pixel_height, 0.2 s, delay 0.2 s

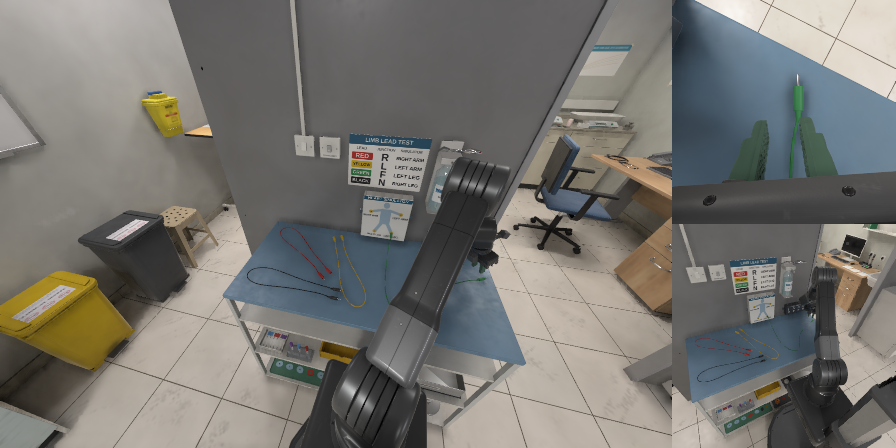R 559 665 602, 34 93 11, 31 0 -95, 27. Base. Camera 737, 0 60 80, 100 0 0

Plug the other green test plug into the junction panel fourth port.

R482270057503508493500
